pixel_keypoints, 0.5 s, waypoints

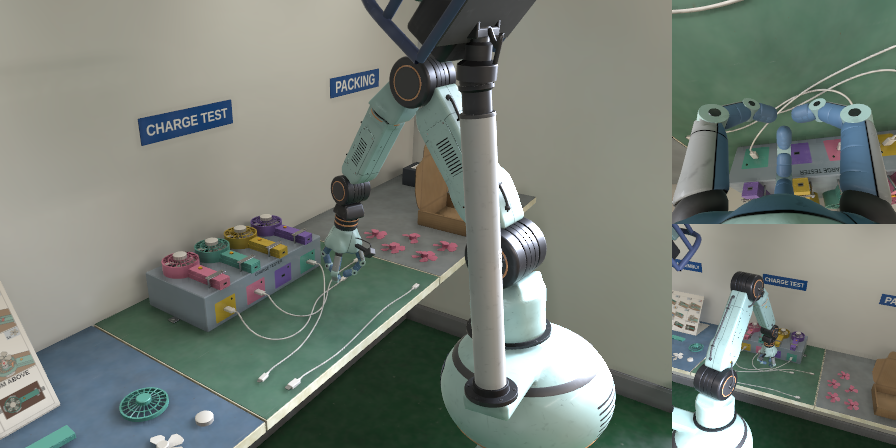R 8 137 1505, -11 89 45, -96 2 -28, 19, tips 0 -17 133, 15 9 133, -15 9 133. Base. Camera 796, -1 -92 -38

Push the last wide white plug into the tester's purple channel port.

R485565381488629385479637376t500500500i500500500m500500500
